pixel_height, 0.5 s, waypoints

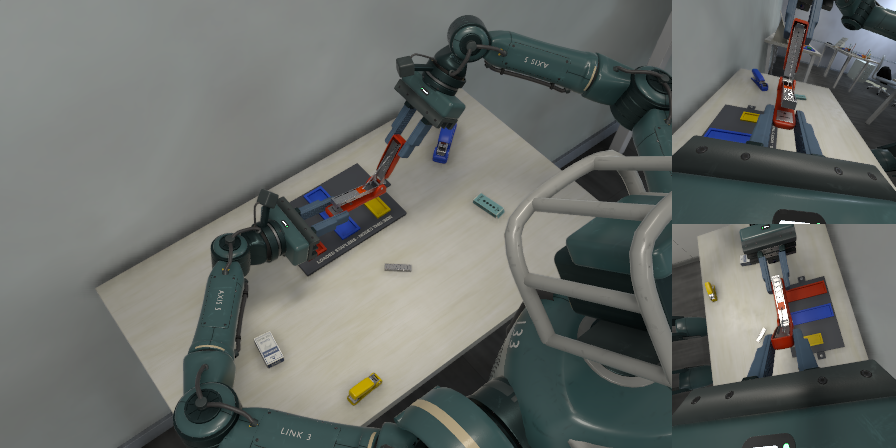R 98 901 811, -49 81 -33, -58 -1 82, 27. L -12 988 735, 81 17 57, 57 0 -82, 28. Base. Camera 1124, -1 81 58, 100 1 0

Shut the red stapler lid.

R375152234513499482499 L335210135500500501496 B500500500
